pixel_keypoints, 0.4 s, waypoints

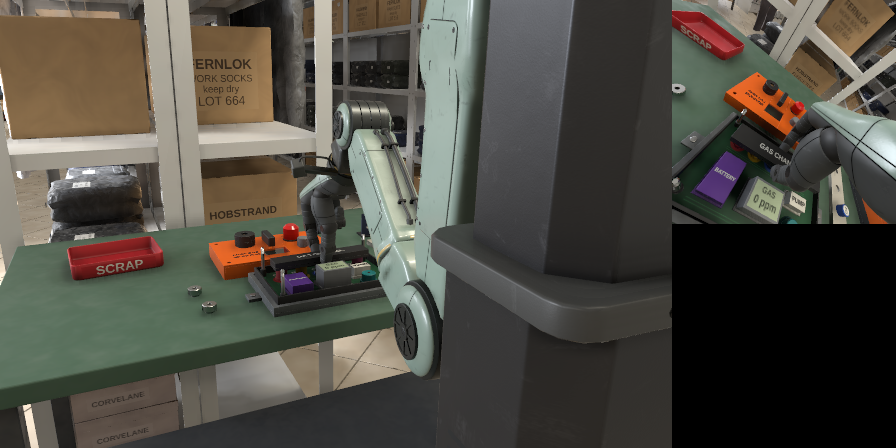R -27 48 945, 0 96 28, -39 -26 88, 12, tips 19 33 149, 21 77 150, 8 53 78, -13 50 70. Base. Camera 367, 0 -96 -28

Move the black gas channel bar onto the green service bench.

R478404504481507509477502498t501514497i502486496m500501498r500503496 B500500500
